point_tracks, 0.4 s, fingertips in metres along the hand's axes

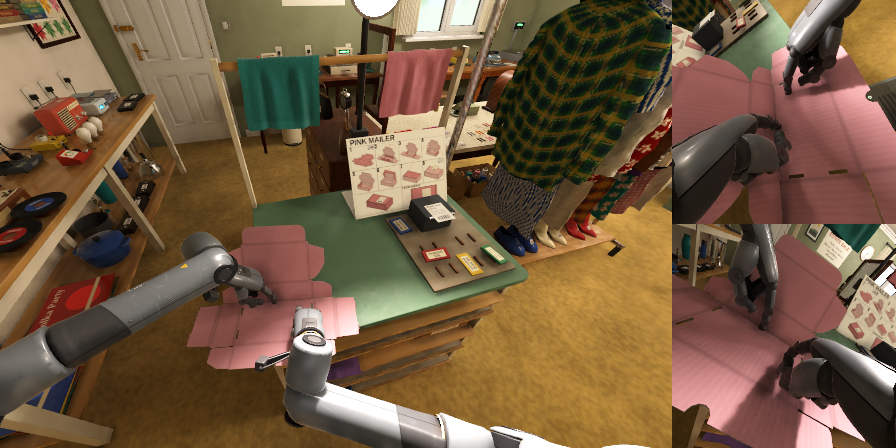R -86 288 648, -10 67 74, -3 -74 67, 0, tips 35 77 95, 30 112 120, 6 40 65, -13 38 60. L -245 219 680, -30 80 52, -83 5 -55, 0, tips 36 -78 94, 31 -122 115, 6 -40 65, -13 -38 60. Base. Head -6 43. Camera 1455, 0 -73 -68
0: (302.2, 316.1, 0.560)
1: (301.6, 338.2, 0.642)
2: (302.1, 330.2, 0.655)
3 thumb: (0.035, 0.077, 0.095)
4 index: (0.030, 0.112, 0.120)
5 middle: (0.006, 0.040, 0.065)
6 ring: (-0.013, 0.038, 0.060)
10: (250.3, 272.7, 0.618)
11: (241.2, 304.3, 0.675)
12: (248.8, 302.6, 0.686)
13 thumb: (0.036, -0.078, 0.094)
14 index: (0.031, -0.122, 0.115)
15 middle: (0.006, -0.040, 0.065)
16 ring: (-0.013, -0.038, 0.060)
base: (0.000, 0.000, 0.000)
head: (-0.099, 0.750)

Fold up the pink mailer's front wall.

0: (302.7, 315.8, 0.569)
1: (302.4, 338.8, 0.649)
2: (302.9, 330.9, 0.662)
3 thumb: (0.035, 0.077, 0.094)
4 index: (0.030, 0.108, 0.122)
10: (252.1, 274.2, 0.625)
11: (241.5, 305.7, 0.680)
12: (249.0, 304.2, 0.691)
13 thumb: (0.036, -0.077, 0.094)
14 index: (0.030, -0.110, 0.120)
head: (-0.097, 0.750)
